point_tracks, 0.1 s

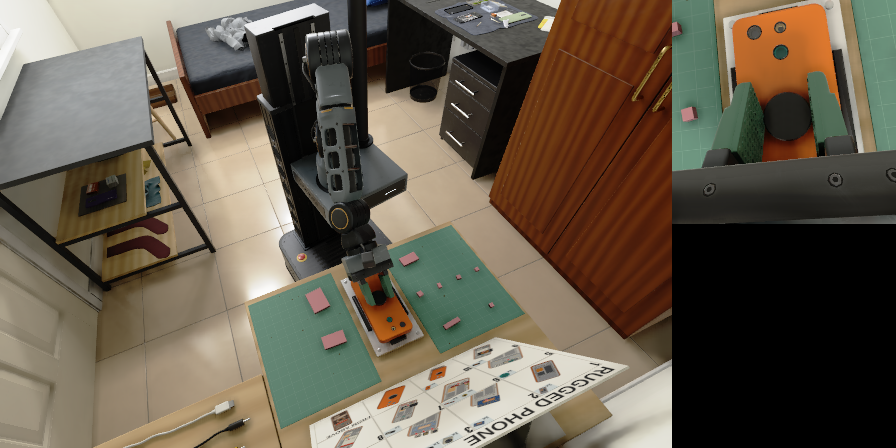R 95 157 765, 35 94 -1, -92 34 -18, 35. Base. Camera 749, -8 -63 -77
0: (359.2, 243.2, 0.766)
1: (389.1, 289.6, 0.770)
2: (366.8, 298.9, 0.761)
base: (0.000, 0.000, 0.000)

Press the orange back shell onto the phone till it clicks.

0: (359.0, 242.7, 0.766)
1: (382.2, 292.2, 0.766)
2: (373.9, 295.6, 0.763)
